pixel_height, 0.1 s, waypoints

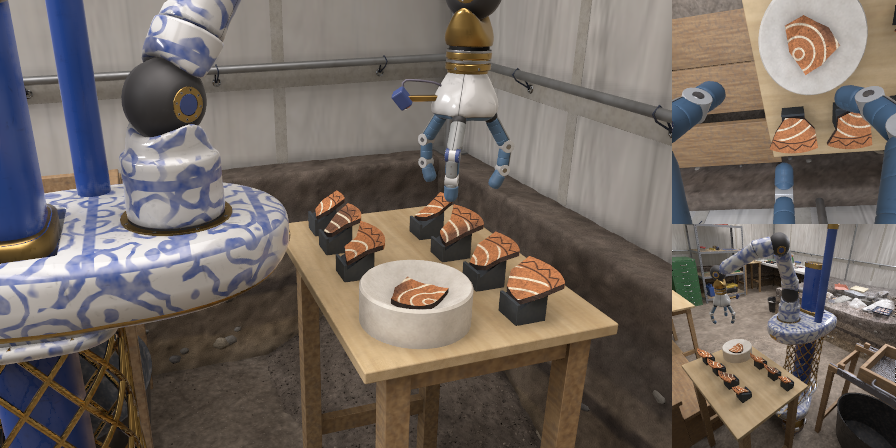R 170 289 879, -3 100 -5, 34 5 94, 94, tips 0 -59 147, 46 27 147, -46 27 147. Base. Camera 529, 0 37 93, 100 1 0

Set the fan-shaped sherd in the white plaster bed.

R487195210499529500482t500510500i493496500m507495500 B500500500
